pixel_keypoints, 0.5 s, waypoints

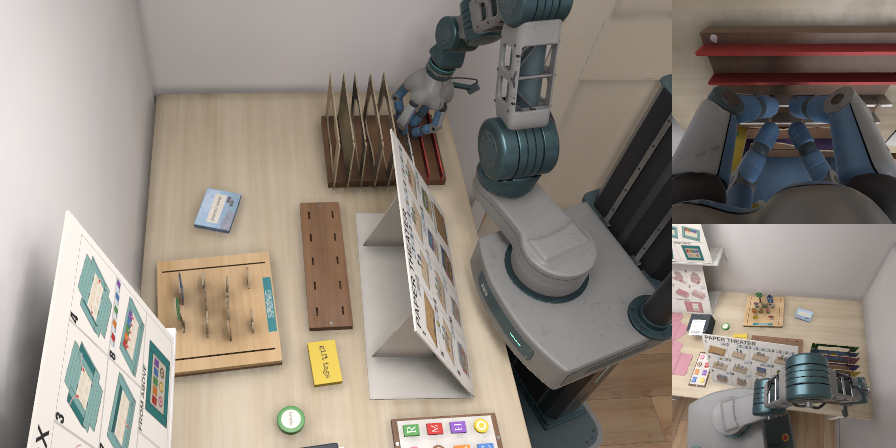R 167 -225 1610, -29 58 76, -61 49 -62, 22, tips 0 -21 157, 20 0 157, 0 20 157, -21 0 157. Base. Camera 2017, 7 -59 -80

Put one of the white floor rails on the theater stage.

R591306513574357511566366514t500505500i495500500m500495500r505500500 B500500500
